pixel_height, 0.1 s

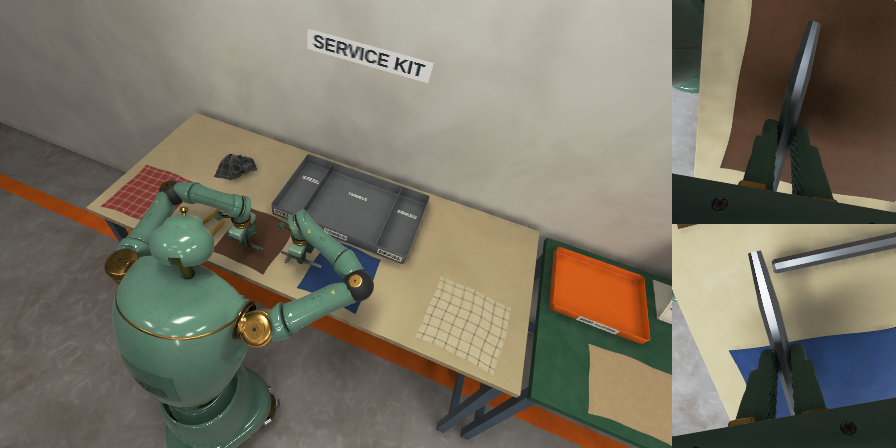R -48 1202 783, 0 100 -1, 38 1 93, 13. L -264 1211 857, -1 100 1, 39 -1 92, 13. Base. Camera 1287, 5 78 62, 100 -7 0

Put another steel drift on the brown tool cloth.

R300257086500500500487 L246244042500501500487 B500500500
